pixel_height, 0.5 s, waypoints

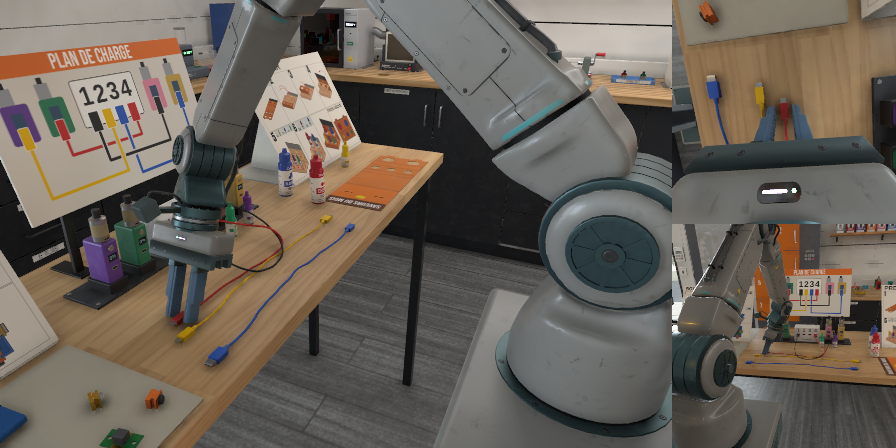R -217 412 587, -17 93 -33, -89 0 45, 23. Base. Camera 427, 0 42 91, 100 0 0

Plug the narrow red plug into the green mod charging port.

R182311013500502499490 B500500500
